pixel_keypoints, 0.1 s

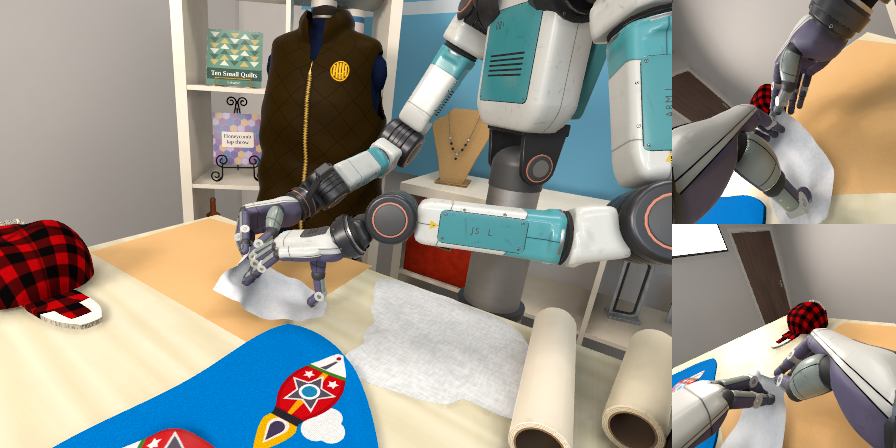R -146 46 674, -14 78 -61, -98 -19 -2, 0, tips 15 46 121, 21 53 121, 3 49 124, -13 48 120, -28 50 106. L -87 101 653, -39 85 36, 90 44 -4, 87, tips 17 6 119, 21 -96 121, 4 -98 123, -13 -99 120, -28 -96 101. Camera 1122, 6 -94 -32

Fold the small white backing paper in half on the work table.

R428462500416542499405539499t509540469i498476488m503485491r500501500l500500500 L471504503475619502413574503t497508498i501498499m500500500r500500500l500500500
